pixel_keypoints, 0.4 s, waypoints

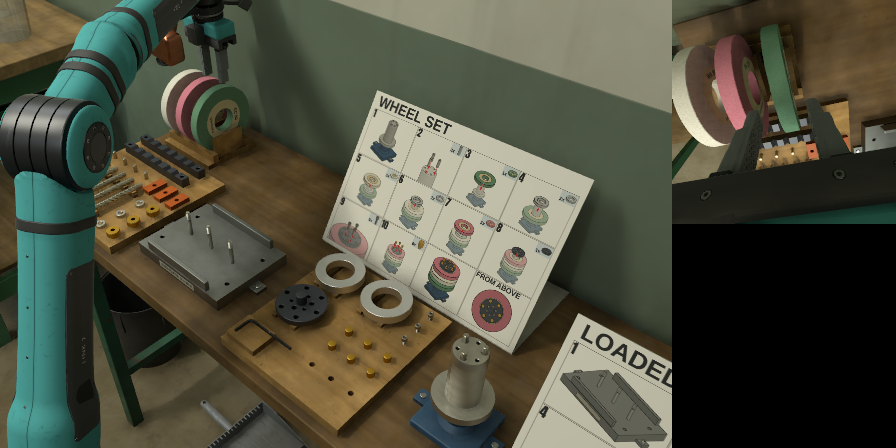R -256 -321 1398, 1 78 62, 73 42 -54, 44. Base. Camera 1644, 0 -78 -62

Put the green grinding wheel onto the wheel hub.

R375225523373297522392311523 B500500500
